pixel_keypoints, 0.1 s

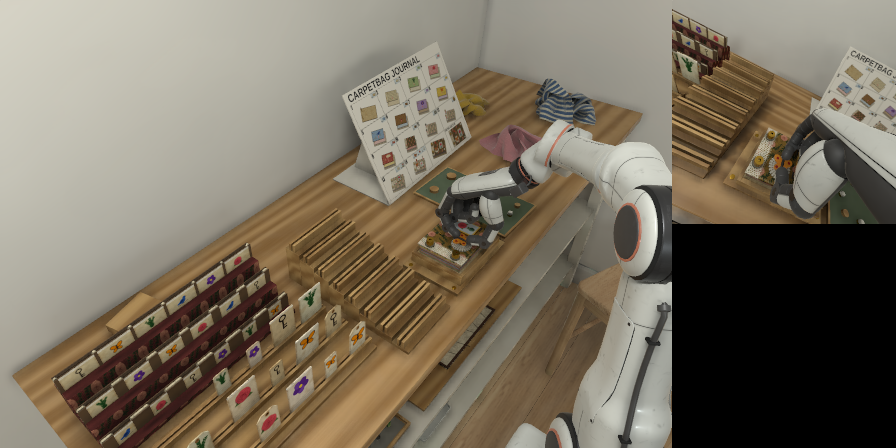R 273 36 1124, -9 85 52, -73 -41 55, 6, tips 24 46 155, 25 83 157, 9 64 89, -15 61 79, -31 59 72. Base. Camera 1634, -3 -76 -65

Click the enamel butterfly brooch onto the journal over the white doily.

R637456504628530505620525502t501513495i502488495m500500500r500501500l501500500 B500500500
